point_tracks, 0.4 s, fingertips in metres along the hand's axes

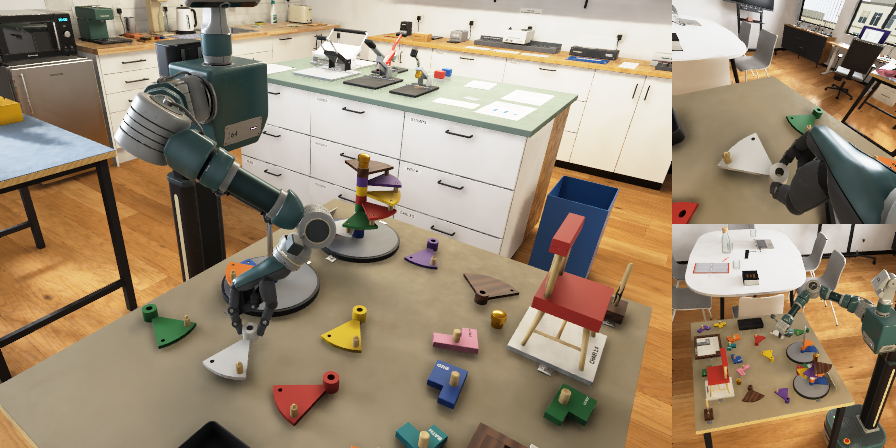R -157 189 857, -8 100 6, -99 -8 8, 11, tips 15 28 124, 16 63 125, 7 45 62, -10 42 56, -22 41 51. Base. Camera 623, 4 -88 -48
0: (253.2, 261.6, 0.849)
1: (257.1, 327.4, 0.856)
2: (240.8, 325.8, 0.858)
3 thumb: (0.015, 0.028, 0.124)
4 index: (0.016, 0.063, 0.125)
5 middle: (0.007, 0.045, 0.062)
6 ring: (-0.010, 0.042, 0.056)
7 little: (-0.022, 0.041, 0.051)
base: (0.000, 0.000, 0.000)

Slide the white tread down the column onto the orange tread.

0: (259.3, 201.4, 0.840)
1: (257.2, 268.2, 0.846)
2: (246.7, 266.6, 0.849)
3 thumb: (0.019, 0.064, 0.107)
4 index: (0.022, 0.026, 0.106)
6 ring: (-0.010, 0.043, 0.056)
7 little: (-0.022, 0.042, 0.051)
